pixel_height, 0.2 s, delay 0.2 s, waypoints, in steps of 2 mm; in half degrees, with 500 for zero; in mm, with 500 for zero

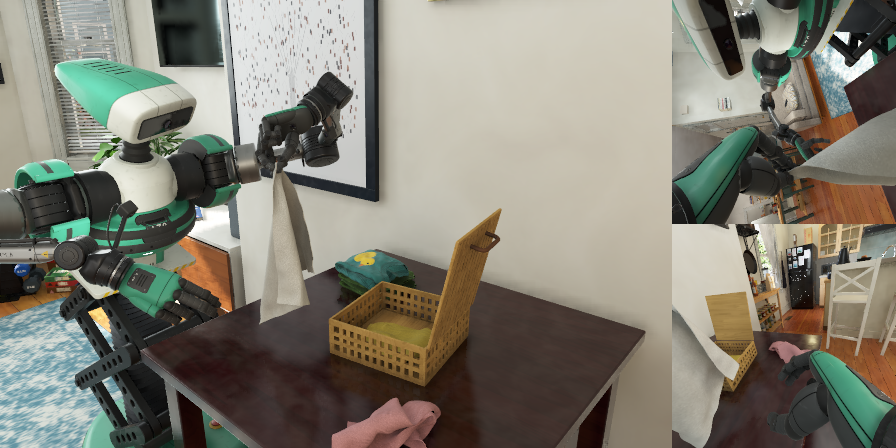R -251 424 840, 52 71 48, 75 -10 -66, 46, tips 15 16 125, 24 77 126, 6 77 126, -10 40 66, -22 39 59. L -127 216 1001, -9 61 -78, 99 0 -12, 0, tips 13 -39 125, 25 -48 125, 7 -47 125, -10 -43 56, -22 -42 51. Camera 1352, -1 32 95, 100 3 0

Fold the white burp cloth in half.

R201303464500501500501t500500499i501500500m500500500r500500500l500500500 L273167568500499500500t504478492i496508497m498508496r500500500l500500500
